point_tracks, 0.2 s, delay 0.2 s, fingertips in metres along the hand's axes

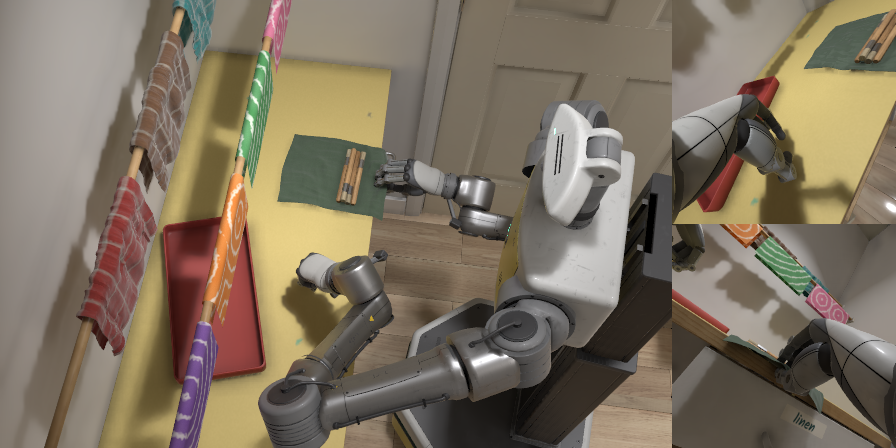R 113 -97 1961, -85 8 52, -49 -50 -72, 1, tips 18 47 131, 25 64 134, 6 65 134, -11 62 132. L -33 133 1774, 0 47 88, 79 54 -29, 10, tips 17 -32 122, 18 -70 123, 7 -47 80, -11 -43 71. Base. Camera 2441, 0 -47 -88
0: (425.9, 177.6, 1.898)
1: (383.2, 185.5, 1.968)
2: (379.3, 180.8, 1.953)
3 thumb: (0.018, 0.047, 0.131)
4 index: (0.025, 0.064, 0.134)
5 middle: (0.006, 0.065, 0.134)
6 ring: (-0.011, 0.062, 0.132)
10: (319.3, 259.8, 1.669)
11: (325.5, 287.2, 1.770)
12: (314.7, 279.5, 1.779)
13 thumb: (0.017, -0.032, 0.122)
14 index: (0.018, -0.070, 0.123)
15 middle: (0.007, -0.047, 0.080)
16 ring: (-0.011, -0.043, 0.071)
base: (0.000, 0.000, 0.000)

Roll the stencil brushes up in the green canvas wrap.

0: (425.8, 177.7, 1.899)
1: (383.4, 185.8, 1.970)
2: (379.0, 180.6, 1.952)
3 thumb: (0.016, 0.043, 0.133)
4 index: (0.024, 0.062, 0.134)
5 middle: (0.006, 0.064, 0.134)
6 ring: (-0.011, 0.061, 0.132)
10: (319.3, 259.7, 1.669)
11: (325.6, 287.2, 1.770)
12: (314.7, 279.4, 1.779)
13 thumb: (0.016, -0.033, 0.122)
15 middle: (0.007, -0.047, 0.079)
